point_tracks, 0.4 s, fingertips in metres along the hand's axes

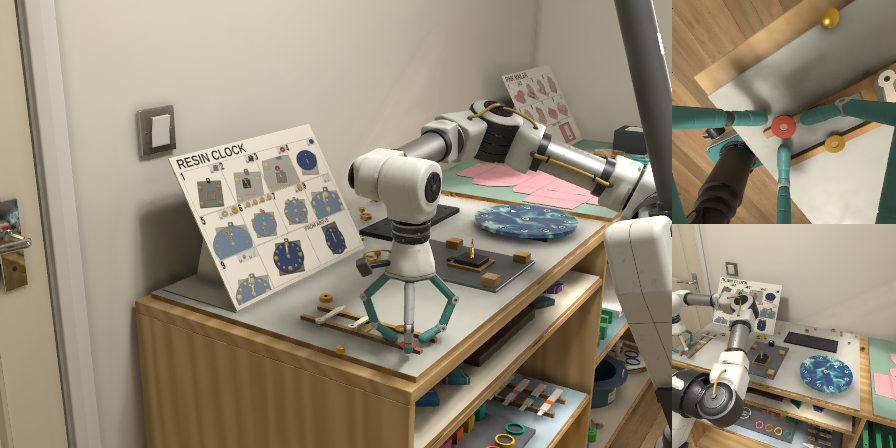R 116 216 1272, 0 95 31, 9 -31 95, 39, tips 0 -26 167, 22 13 167, -22 13 167. Base. Camera 1418, 0 -95 -30
0: (408.5, 287.4, 1.235)
1: (406.6, 364.6, 1.244)
2: (406.8, 347.6, 1.300)
3 thumb: (0.000, -0.026, 0.167)
4 index: (0.022, 0.013, 0.167)
5 middle: (-0.022, 0.013, 0.167)
base: (0.000, 0.000, 0.000)

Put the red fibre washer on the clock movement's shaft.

0: (408.4, 287.6, 1.235)
1: (406.5, 363.4, 1.248)
2: (406.7, 349.2, 1.295)
3 thumb: (0.000, -0.021, 0.167)
4 index: (0.018, 0.010, 0.167)
5 middle: (-0.018, 0.011, 0.167)
